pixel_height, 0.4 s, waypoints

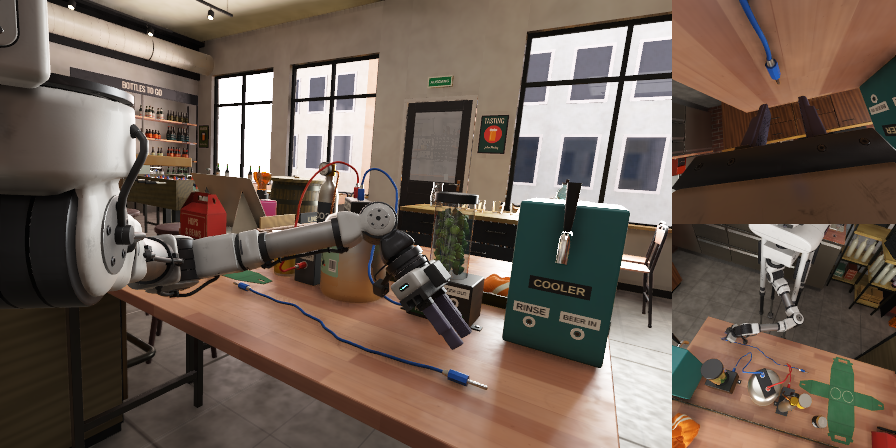R 212 249 559, 59 71 -38, 56 -2 83, 40. Camera 327, 1 15 99, 100 -6 0

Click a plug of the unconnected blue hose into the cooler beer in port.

R453371017499502499500
